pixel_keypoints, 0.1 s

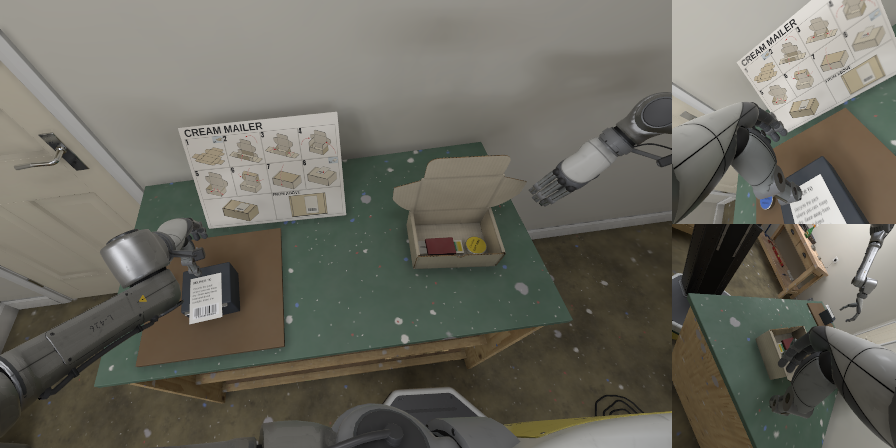R 522 -76 790, -4 32 95, -84 51 -21, 45, tips 14 20 134, 25 81 136, 7 81 135, -11 82 131. L -317 66 758, 7 52 85, 21 83 -52, 79, tips 11 -3 134, 25 -99 136, 6 -98 136, -12 -99 132. Base. Camera 823, -6 -54 -84

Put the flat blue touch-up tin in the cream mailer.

R751417500723441501702463499t500500500i500500500m500500500r500501500 L310510509337579507339519510t500500500i500500500m500500500r500500500 B500500500
